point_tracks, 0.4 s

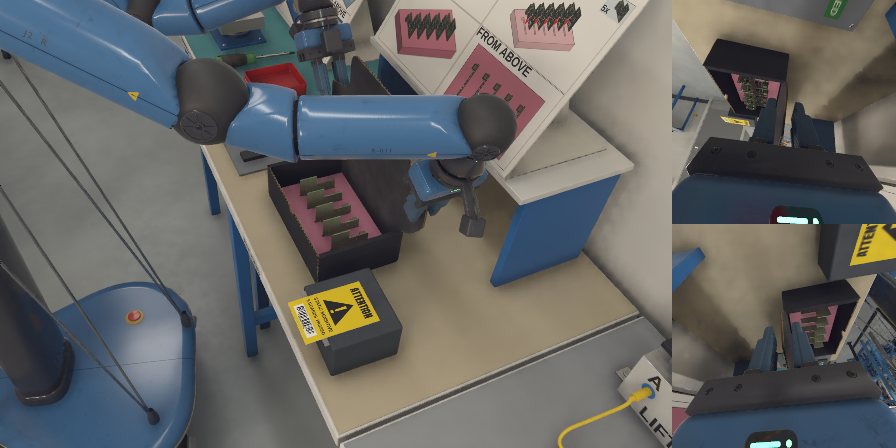R 128 -25 897, -19 39 90, -91 27 -31, 24. L -1 -232 1099, 20 95 24, 91 -27 31, 24. Base. Camera 794, 4 -69 -72
0: (450.2, 168.2, 0.789)
1: (433.6, 202.6, 0.903)
2: (408.3, 210.3, 0.890)
10: (320.8, 28.9, 1.071)
11: (345.1, 93.8, 1.106)
12: (323.3, 98.7, 1.092)
base: (0.000, 0.000, 0.000)

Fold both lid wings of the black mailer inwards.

0: (449.8, 168.7, 0.789)
1: (426.7, 205.0, 0.900)
2: (415.1, 208.4, 0.894)
10: (320.8, 29.1, 1.071)
11: (339.3, 95.3, 1.103)
12: (329.4, 97.5, 1.097)
